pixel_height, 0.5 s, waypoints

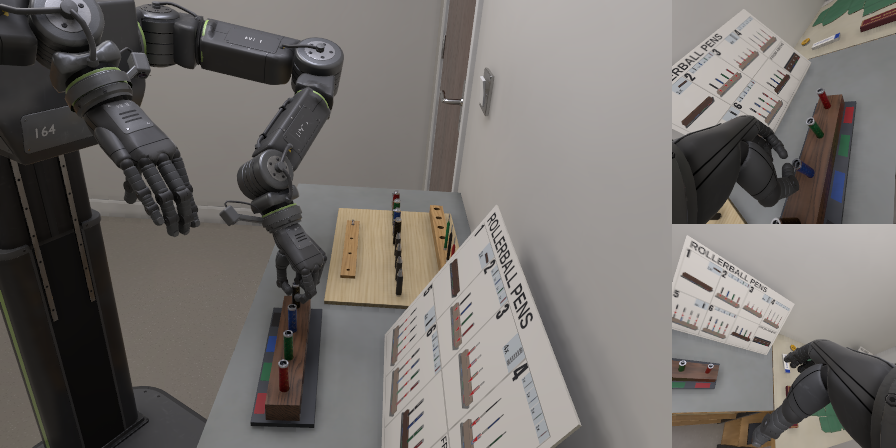R -188 267 542, 0 100 0, 81 0 -58, 81, tips 13 -10 103, 18 89 104, 3 90 105, -11 90 102, -24 88 86. L -54 516 726, -8 100 -4, -75 -3 66, 4, tips 15 -27 90, 16 -48 92, 5 -38 54, -8 -35 49, -18 -34 44. Base. Camera 616, 1 46 89, 100 -2 0

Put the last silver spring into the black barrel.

R158206349500500500500 L321250099500529496504t500502500i499494499m500501508r500502506l501501504 B500500500
